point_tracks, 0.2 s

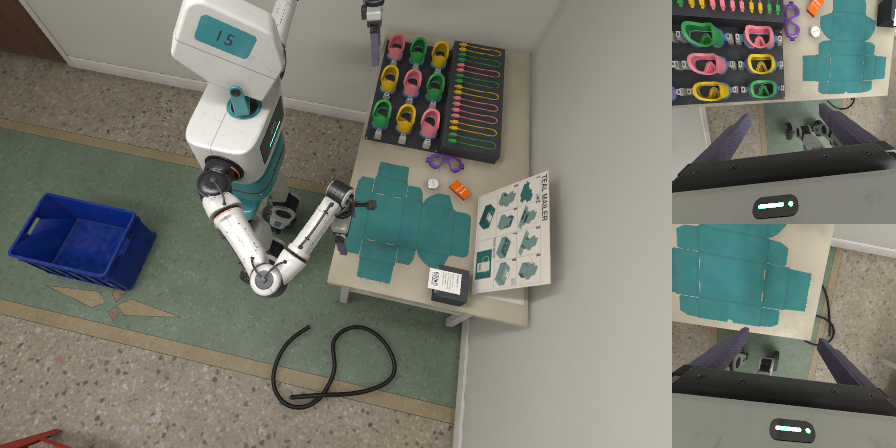R 39 30 1255, 11 44 89, -21 89 -41, 128. L 145 -620 1365, 11 61 78, -11 79 -60, 128. Base. Camera 2159, 2 -42 -91
0: (343.6, 215.6, 1.148)
1: (351.1, 212.5, 1.285)
2: (342.2, 252.5, 1.225)
10: (374.2, 16.7, 1.271)
11: (374.3, 62.2, 1.321)
12: (376.1, 41.0, 1.410)
base: (0.000, 0.000, 0.000)

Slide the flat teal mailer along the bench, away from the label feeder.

0: (343.5, 215.5, 1.148)
1: (351.1, 212.4, 1.286)
2: (342.2, 252.4, 1.225)
10: (371.4, 20.7, 1.295)
11: (371.4, 65.0, 1.334)
12: (374.6, 47.0, 1.431)
